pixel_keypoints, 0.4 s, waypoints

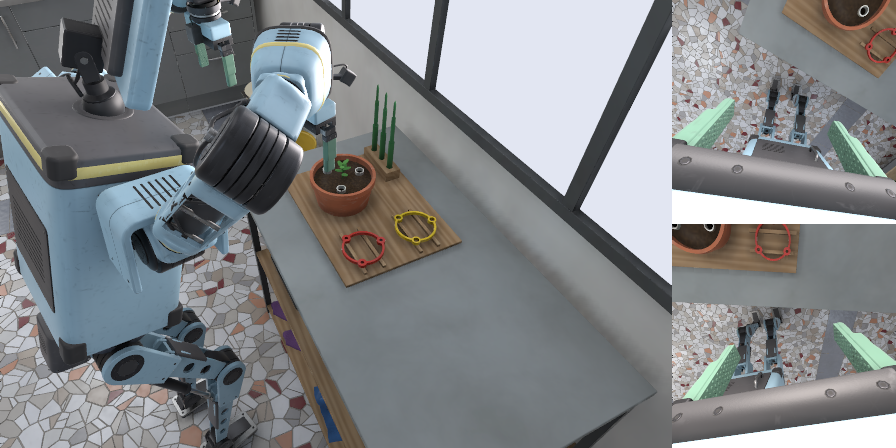R -52 -143 905, 1 69 72, 66 54 -53, 110. L -272 -352 1073, 1 69 72, 66 54 -53, 110. Base. Camera 986, -1 -69 -72

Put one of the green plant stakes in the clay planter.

R468306500 L370191500 B506512385
